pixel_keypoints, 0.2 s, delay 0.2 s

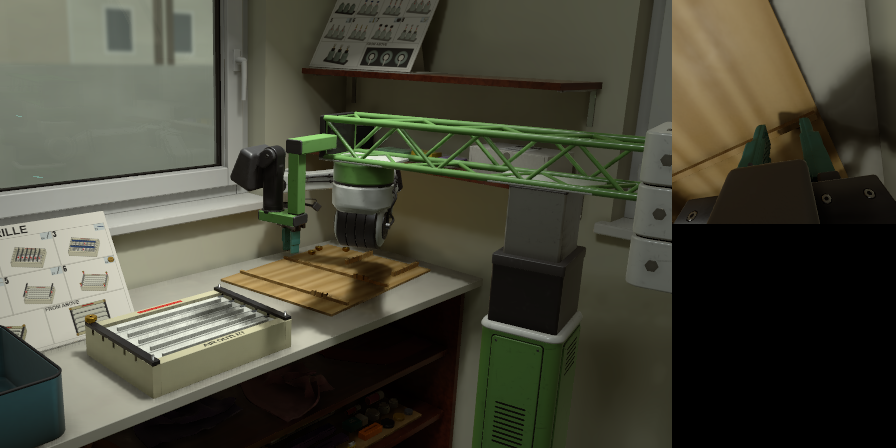R -146 77 2210, -3 97 24, -59 -22 78, 36. Base. Camera 678, 3 -97 -25

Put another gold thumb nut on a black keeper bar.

R473472534478527537466522532 B500500500
